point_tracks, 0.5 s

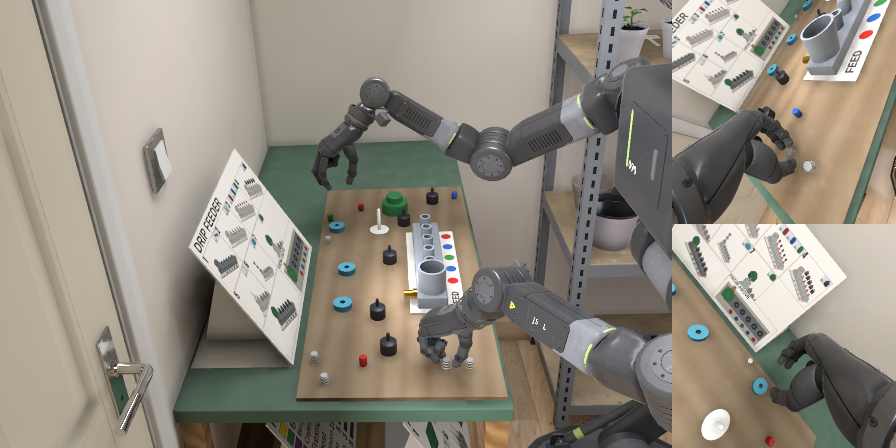R 5 -100 1613, 6 87 49, -95 20 -22, 37, tips 15 21 124, 24 73 126, 7 73 125, -10 40 66, -21 39 60. L 196 236 1220, 7 87 49, 78 25 -57, 19, tips 15 -28 124, 24 -61 126, 6 -63 125, -10 -40 66, -21 -39 60. Base. Camera 843, -7 -87 -49
0: (333.8, 132.5, 1.555)
1: (348.7, 178.2, 1.619)
2: (325.5, 182.6, 1.607)
3: (0.015, 0.021, 0.124)
4: (0.024, 0.073, 0.126)
5: (0.007, 0.073, 0.125)
6: (-0.010, 0.040, 0.066)
7: (-0.021, 0.039, 0.060)
10: (446.2, 300.9, 1.162)
11: (455.3, 360.3, 1.209)
12: (436.1, 352.3, 1.231)
13: (0.015, -0.028, 0.124)
14: (0.024, -0.061, 0.126)
15: (0.006, -0.063, 0.125)
16: (-0.010, -0.040, 0.066)
17: (-0.021, -0.039, 0.060)
base: (0.000, 0.000, 0.000)

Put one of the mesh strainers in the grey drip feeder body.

0: (333.8, 132.3, 1.555)
1: (348.9, 178.1, 1.619)
2: (325.4, 182.5, 1.607)
3: (0.015, 0.020, 0.124)
4: (0.024, 0.072, 0.125)
5: (0.006, 0.073, 0.125)
10: (446.4, 302.6, 1.163)
11: (450.7, 360.0, 1.216)
12: (440.8, 355.8, 1.227)
13: (0.015, -0.036, 0.124)
14: (0.024, -0.050, 0.125)
15: (0.006, -0.053, 0.125)
17: (-0.021, -0.040, 0.060)
